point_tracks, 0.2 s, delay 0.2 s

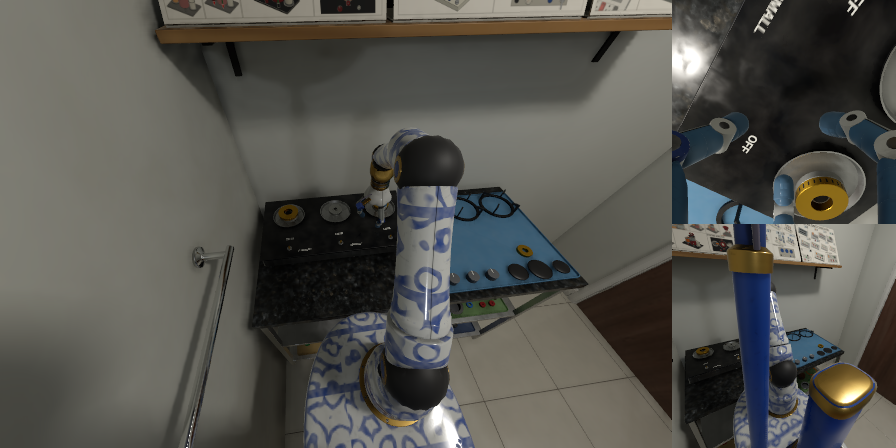R 141 -29 834, 1 65 76, -23 -74 63, 65, tips 0 -40 147, 35 20 147, -35 20 147. Base. Camera 761, 0 -65 -76
0: (377.3, 190.9, 0.742)
1: (376.8, 223.7, 0.807)
2: (369.1, 207.3, 0.861)
3: (0.000, -0.040, 0.147)
4: (0.035, 0.020, 0.147)
5: (-0.035, 0.020, 0.147)
base: (0.000, 0.000, 0.000)

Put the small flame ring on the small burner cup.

0: (377.1, 190.9, 0.742)
1: (376.7, 223.8, 0.807)
2: (369.0, 207.3, 0.861)
5: (-0.035, 0.021, 0.147)
base: (0.000, -0.050, 0.000)
